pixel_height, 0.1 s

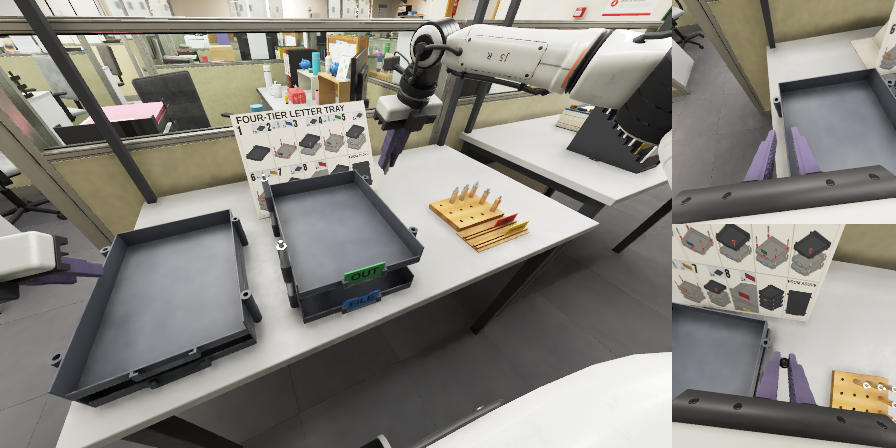R 132 270 556, -12 95 29, 92 0 39, 14. L -450 332 249, -23 81 54, 92 0 38, 28. Base. Head -21 41. Camera 456, 0 66 75, 100 0 0

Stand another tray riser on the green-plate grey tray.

R373158196500500501486 L080272125500500500500 B500500500 E499500
